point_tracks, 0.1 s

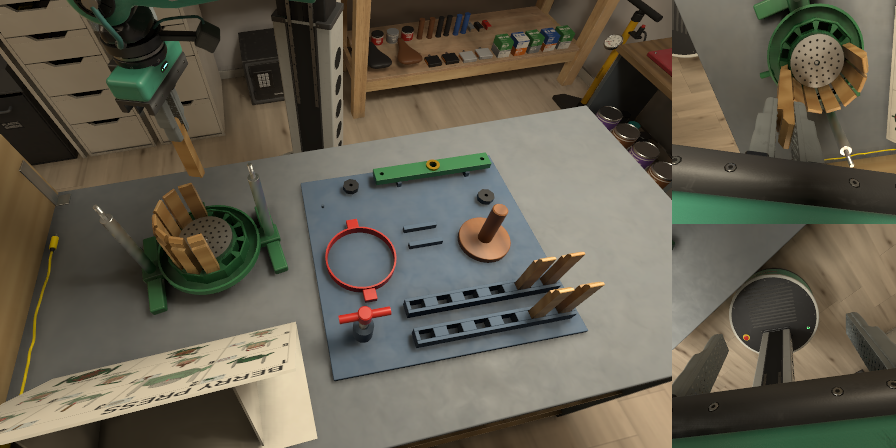R -372 -347 674, 2 56 83, -95 -24 18, 110. L -240 -145 579, 2 55 83, -17 82 -54, 13. Base. Camera 684, -2 -56 -83
0: (85.8, -53.2, 0.574)
1: (155.6, 31.4, 0.662)
2: (92.7, 20.5, 0.686)
10: (141.2, 54.4, 0.479)
11: (171.8, 134.9, 0.570)
12: (180.4, 119.9, 0.588)
base: (0.000, 0.000, 0.000)

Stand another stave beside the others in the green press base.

0: (85.8, -53.2, 0.574)
1: (155.6, 31.5, 0.662)
2: (92.7, 20.5, 0.685)
10: (145.7, 62.7, 0.489)
11: (175.9, 139.2, 0.582)
12: (182.7, 127.0, 0.597)
